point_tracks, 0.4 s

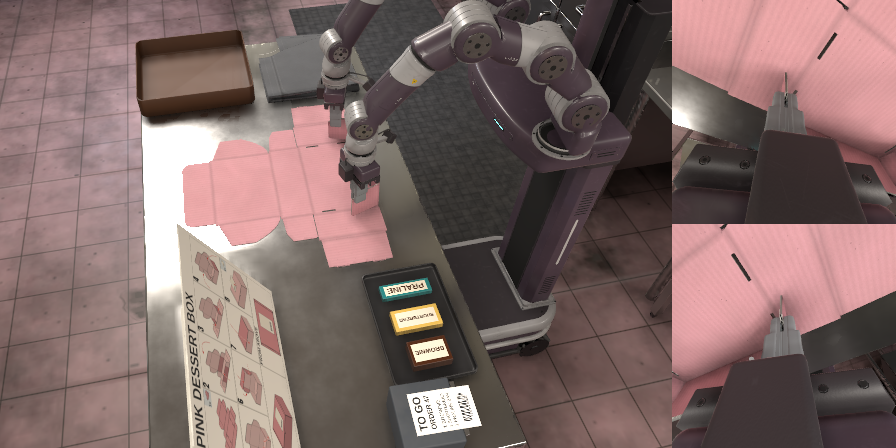R 0 -270 1582, 0 65 76, 10 -76 64, 2. L 52 -66 1405, 0 65 76, -50 -66 56, 2. Base. Camera 1086, 1 -65 -76
0: (334.8, 81.9, 1.491)
1: (334.4, 122.5, 1.575)
2: (335.3, 117.1, 1.589)
10: (359.0, 156.7, 1.314)
11: (355.1, 191.5, 1.411)
12: (359.9, 197.4, 1.399)
base: (0.000, 0.000, 0.000)

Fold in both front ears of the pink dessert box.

0: (344.4, 94.4, 1.468)
1: (345.9, 134.0, 1.554)
2: (340.2, 130.4, 1.563)
10: (361.8, 144.2, 1.348)
11: (361.0, 179.3, 1.446)
12: (358.1, 184.8, 1.434)
